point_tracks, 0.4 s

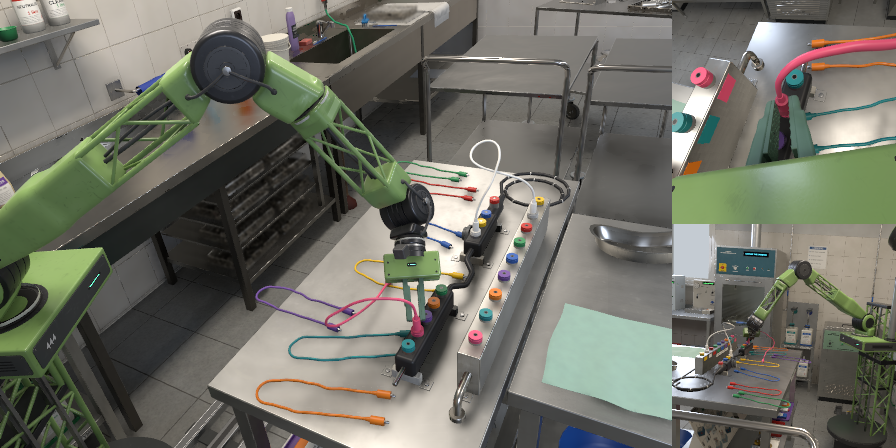R 159 196 1036, 4 95 -31, -99 7 11, 14. Base. Camera 829, -12 -84 -53
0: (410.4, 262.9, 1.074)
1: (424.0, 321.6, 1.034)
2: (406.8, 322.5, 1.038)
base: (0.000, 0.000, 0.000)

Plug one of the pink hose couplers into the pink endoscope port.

0: (409.9, 262.5, 1.073)
1: (426.8, 321.0, 1.033)
2: (402.9, 322.3, 1.038)
